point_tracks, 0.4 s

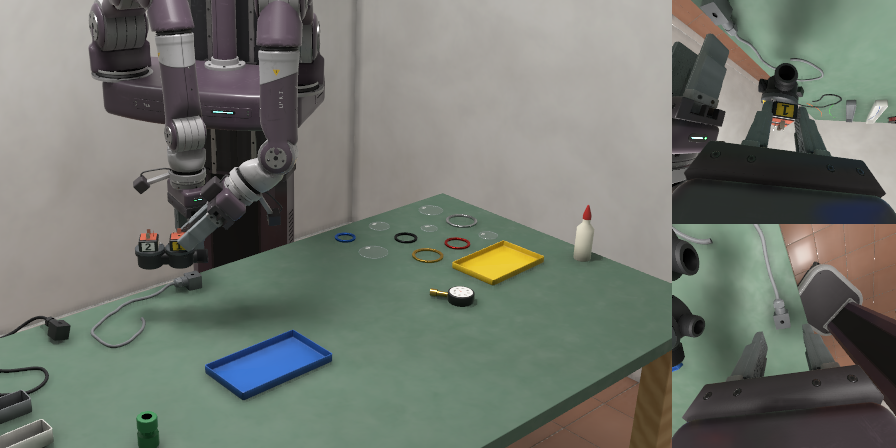R -282 36 1888, -2 91 40, -51 -36 78, 51. L -264 23 1745, -74 64 21, 9 41 -91, 33. Camera 877, 1 -92 -39
0: (186.8, 184.1, 1.839)
1: (196.5, 248.7, 1.860)
2: (182.1, 235.0, 1.915)
10: (235.1, 192.3, 1.719)
11: (186.5, 242.1, 1.720)
12: (187.9, 229.7, 1.769)

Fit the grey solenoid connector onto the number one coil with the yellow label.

0: (187.0, 191.3, 1.846)
1: (196.9, 255.7, 1.865)
2: (182.6, 242.2, 1.921)
10: (234.2, 192.8, 1.711)
11: (184.5, 239.8, 1.722)
12: (187.5, 229.6, 1.762)
